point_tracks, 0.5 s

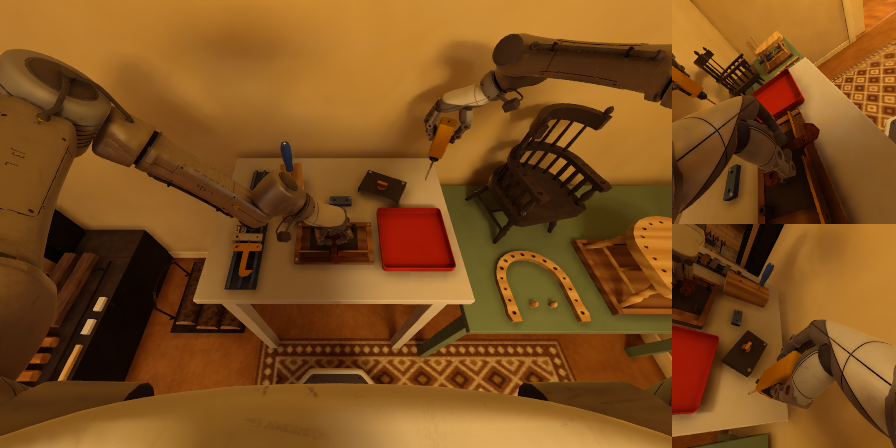R 290 -240 722, 2 54 84, -90 -35 25, 36, tips 14 23 134, 25 75 136, 7 76 136, -10 76 131. L -6 50 716, 4 56 82, -99 11 -3, 2, tips 18 -38 122, 19 -63 125, 7 -49 68, -11 -47 60. Base. Head 0 55. Camera 680, 0 -57 -82
0: (457.5, 93.6, 0.621)
1: (451.5, 138.2, 0.715)
2: (431.1, 132.7, 0.729)
3: (0.014, 0.023, 0.134)
4: (0.025, 0.075, 0.136)
5: (0.007, 0.076, 0.136)
6: (-0.010, 0.076, 0.131)
10: (330.6, 215.4, 0.617)
11: (328.9, 241.8, 0.716)
12: (337.0, 241.0, 0.716)
13: (0.018, -0.038, 0.122)
14: (0.019, -0.063, 0.125)
15: (0.007, -0.049, 0.068)
16: (-0.011, -0.047, 0.060)
base: (0.000, 0.000, 0.000)
head: (0.000, 0.959)

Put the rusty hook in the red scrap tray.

0: (457.9, 93.3, 0.621)
1: (449.1, 137.2, 0.716)
2: (434.1, 133.1, 0.727)
3: (0.017, 0.062, 0.120)
4: (0.023, 0.054, 0.129)
5: (0.006, 0.063, 0.131)
6: (-0.010, 0.070, 0.130)
10: (374.7, 203.9, 0.625)
11: (367.4, 231.7, 0.723)
12: (374.6, 230.9, 0.724)
13: (0.019, -0.052, 0.117)
14: (0.022, -0.048, 0.117)
16: (-0.011, -0.046, 0.061)
